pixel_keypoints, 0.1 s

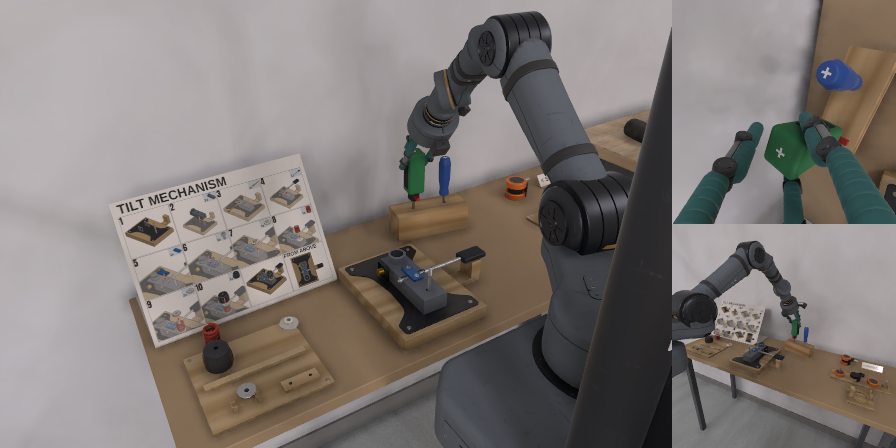R 186 -163 1341, -14 34 93, 95 31 3, 50. Base. Camera 772, -5 -85 -52

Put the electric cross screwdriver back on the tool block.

R589364501557392501592409501
